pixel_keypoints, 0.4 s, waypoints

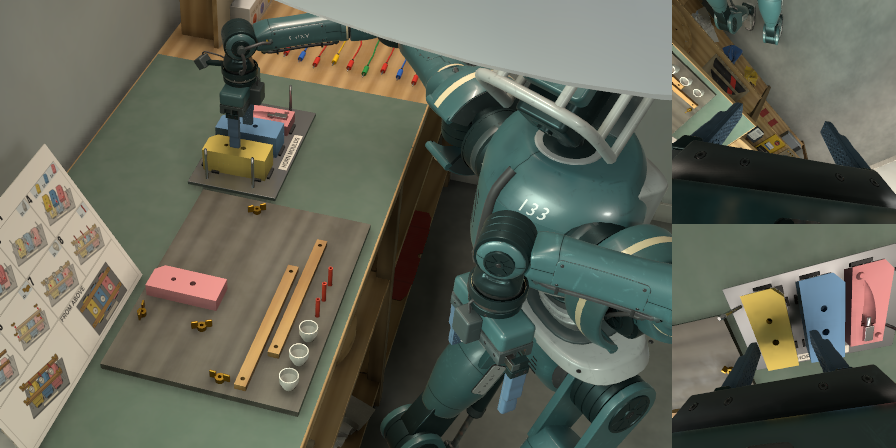R -187 -186 2074, -4 75 66, 25 -64 73, 70. L 182 179 1302, -4 75 66, 42 61 -67, 110. Base. Camera 1336, 4 -75 -66

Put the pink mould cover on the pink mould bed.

R384348447378447448394405450 L657612500 B500500500
